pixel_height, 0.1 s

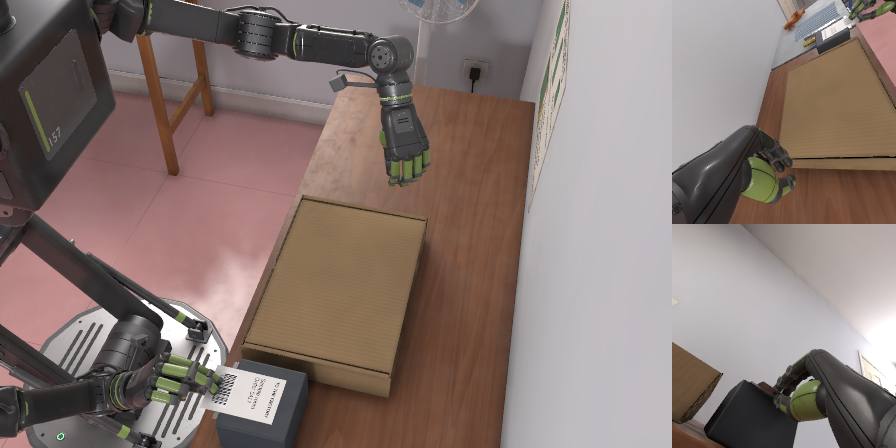R -190 965 552, 97 8 -25, 8 -100 -2, 0, tips 15 41 124, 23 53 126, 6 52 126, -10 40 64, -21 39 58. L 109 908 967, -1 100 6, -27 -6 96, 10, tips 16 -34 124, 21 -59 126, 4 -59 126, -13 -60 122, -28 -62 109. Base. Camera 1041, 0 73 68, 100 0 0

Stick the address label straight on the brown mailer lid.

R211385077t501511496i499494497m499493497r500500497l501501497 L392174133t500500500i500500500m500500500r500500500l500500500 B500500500
